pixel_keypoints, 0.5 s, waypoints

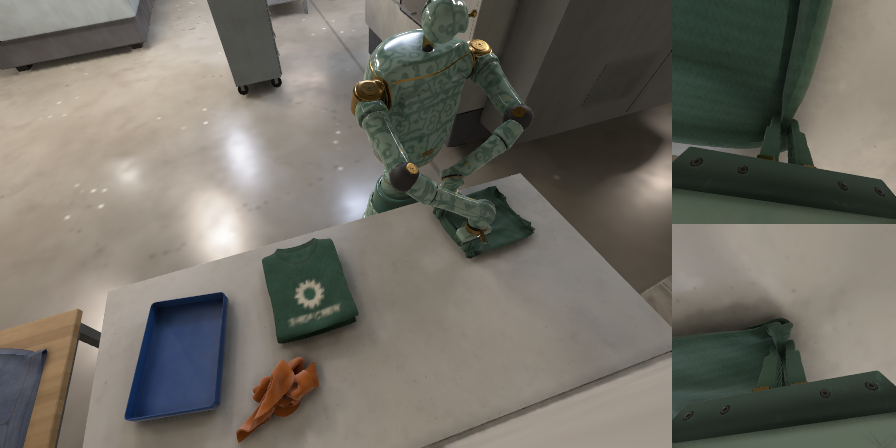R 493 89 1190, 8 60 79, -94 32 -15, 7. L 429 -38 1292, 6 61 79, -94 31 -16, 11. Base. Camera 1853, -7 -61 -79

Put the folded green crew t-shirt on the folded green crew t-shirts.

R641498479634526480630527482 L612447482603478484607476482 B500500500
